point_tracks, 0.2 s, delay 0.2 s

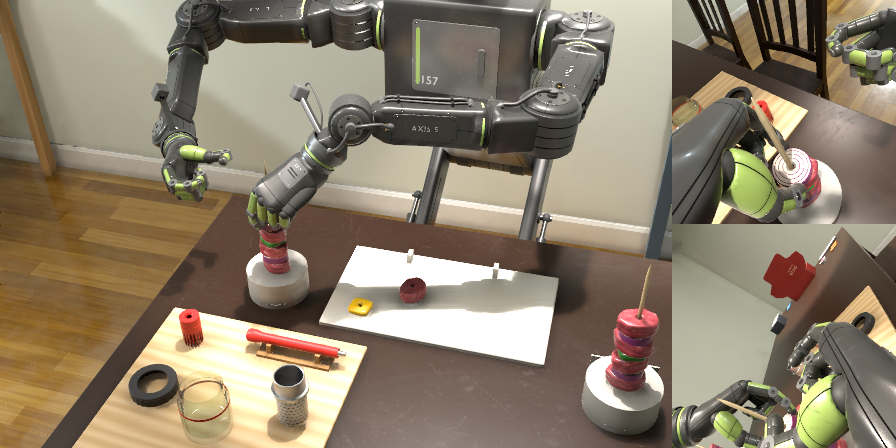R -198 -84 1334, 83 18 -54, -53 56 -63, 34, tips 16 13 109, 15 81 110, 7 43 74, -10 40 66, -21 39 60. L -104 -10 1321, -17 59 79, 79 -39 47, 21, tips 15 -22 124, 15 -71 125, 7 -44 65, -10 -43 57, -22 -41 52. Base. Camera 917, -5 -81 -59
0: (161.4, 161.7, 1.398)
1: (224.0, 163.2, 1.351)
2: (203.4, 180.5, 1.317)
3: (0.016, 0.013, 0.109)
4: (0.015, 0.081, 0.110)
5: (0.007, 0.043, 0.074)
6: (-0.010, 0.040, 0.066)
7: (-0.021, 0.039, 0.060)
10: (279.6, 169.6, 1.226)
11: (281.1, 212.2, 1.330)
12: (260.0, 222.0, 1.311)
13: (0.015, -0.022, 0.124)
14: (0.015, -0.071, 0.125)
15: (0.007, -0.044, 0.065)
16: (-0.010, -0.043, 0.057)
17: (-0.022, -0.041, 0.052)
base: (0.000, 0.000, 0.000)

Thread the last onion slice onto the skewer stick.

0: (161.3, 161.6, 1.398)
1: (223.9, 163.1, 1.351)
2: (203.3, 180.3, 1.317)
3: (0.016, 0.014, 0.110)
4: (0.016, 0.080, 0.110)
5: (0.007, 0.044, 0.074)
6: (-0.010, 0.040, 0.065)
7: (-0.021, 0.039, 0.059)
10: (280.0, 171.1, 1.227)
11: (281.4, 213.6, 1.331)
12: (260.4, 223.4, 1.313)
13: (0.015, -0.021, 0.124)
14: (0.015, -0.072, 0.125)
17: (-0.021, -0.041, 0.052)
